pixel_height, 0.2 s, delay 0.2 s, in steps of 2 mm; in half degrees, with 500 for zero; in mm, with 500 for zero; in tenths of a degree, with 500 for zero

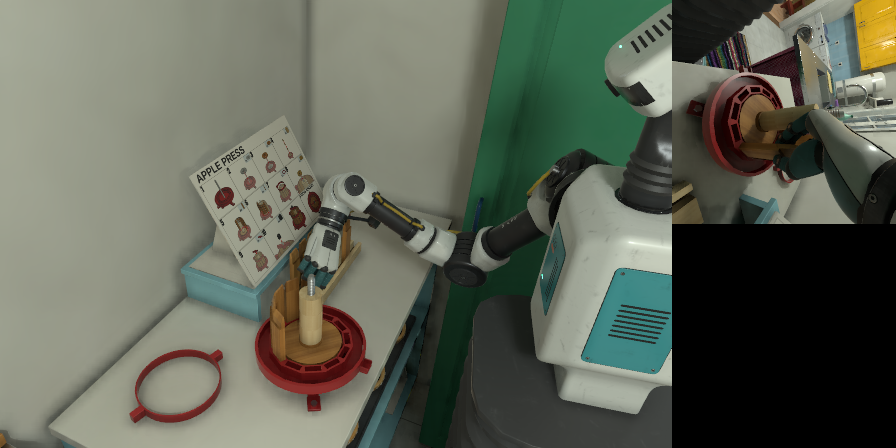R -35 730 866, -47 88 -6, 13 0 -99, 6, tips 15 35 124, 23 57 125, 7 56 125, -10 40 61, -20 37 57. Base. Camera 1727, 2 55 84, 100 -3 0

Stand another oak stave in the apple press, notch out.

R308285499500500500516t500490500i500511500m500512500r500500501l499501501 B500500500
